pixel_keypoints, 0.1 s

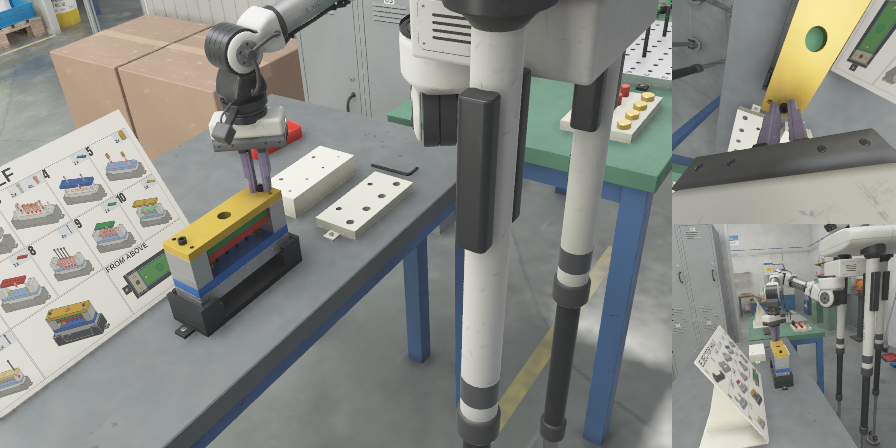R -122 -65 1084, 10 82 56, -99 6 9, 12. Base. Camera 698, -10 -82 -56

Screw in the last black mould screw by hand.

R410336500429437501418439499 B500500500
